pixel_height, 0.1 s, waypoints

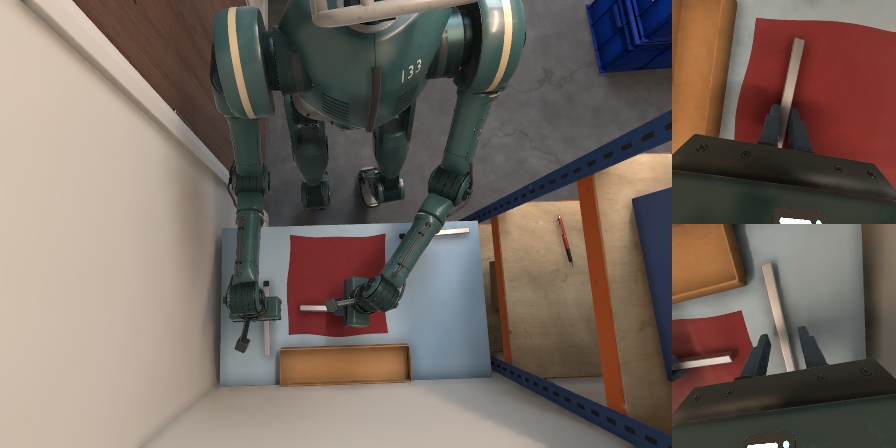R -176 996 -78, 2 97 -25, -100 1 -5, 40. L 14 1011 -56, -42 89 -19, 1 21 98, 13. Base. Camera 1032, 1 99 16, 100 -1 0

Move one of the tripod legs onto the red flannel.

R263316036500500500500 L338307021500500500507 B500500500
